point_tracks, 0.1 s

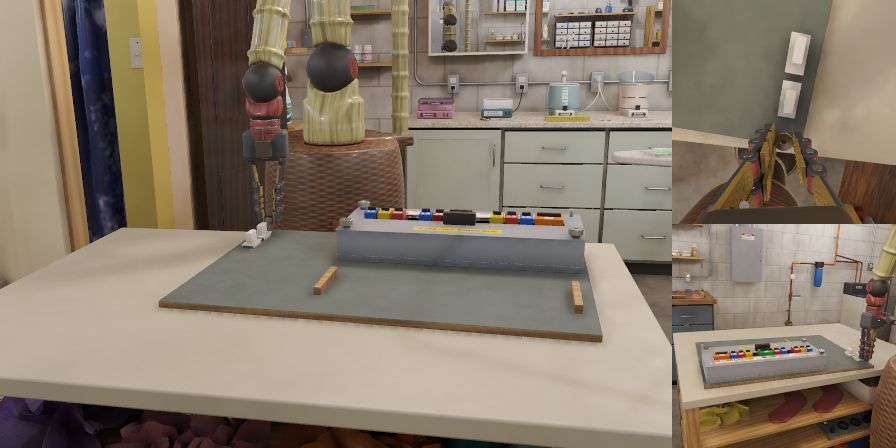R -146 -25 1531, 2 97 25, -100 1 5, 22. Camera 410, -3 -97 -25
0: (265.6, 157.0, 1.501)
1: (277.8, 211.5, 1.530)
2: (258.5, 211.7, 1.532)

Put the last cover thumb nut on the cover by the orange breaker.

0: (279.0, 138.5, 1.483)
1: (289.8, 193.8, 1.513)
2: (272.9, 194.2, 1.513)
